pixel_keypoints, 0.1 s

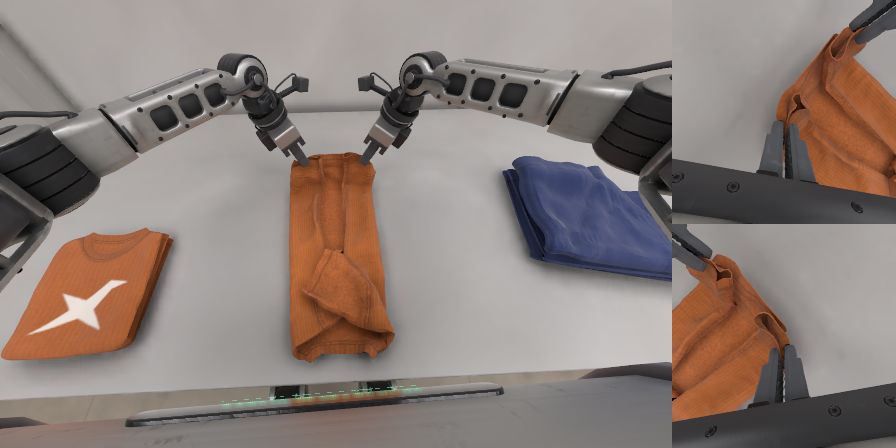R 70 -155 581, -36 44 82, 43 -70 56, 4. L -78 -150 575, 35 43 83, 48 68 -55, 5. Base. Head -4 55. Camera 1273, 0 -57 -82

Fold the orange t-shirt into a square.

R561338448529409453533396461 L434342451467411454462399462 B500500500 E500500
